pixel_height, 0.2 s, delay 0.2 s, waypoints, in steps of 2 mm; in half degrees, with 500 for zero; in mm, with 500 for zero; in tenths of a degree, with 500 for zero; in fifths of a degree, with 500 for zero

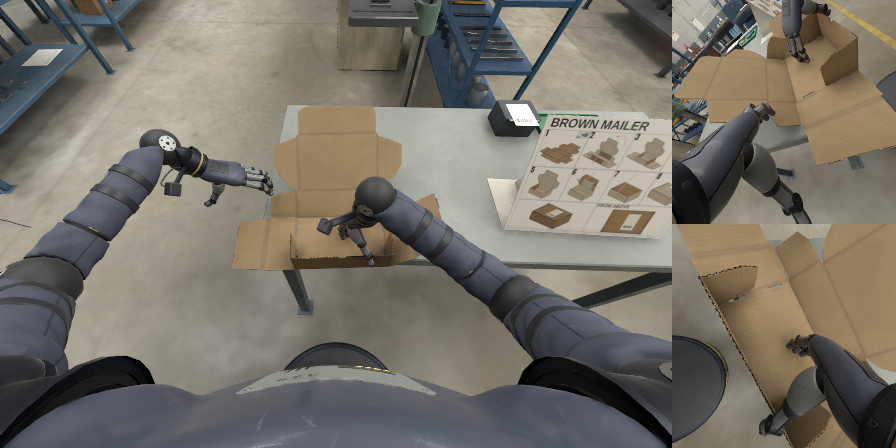R 53 599 294, 21 91 -37, -44 42 79, 96, tips 15 -19 119, 21 112 121, 4 113 122, -12 113 119, -28 110 99. L -259 576 428, 1 100 -2, -97 0 -24, 96, tips 16 37 107, 21 -130 107, 4 -130 108, -13 -131 104, -31 -125 83. Base. Head 0 59. Camera 1440, 0 85 52, 100 0 0

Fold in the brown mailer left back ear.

R356249417496499499500t499500500i500500500m502515495r500500500l499500500 L242194419501503498500t499500500i500500500m500500500r500500500l500500501 B500500500 E500500
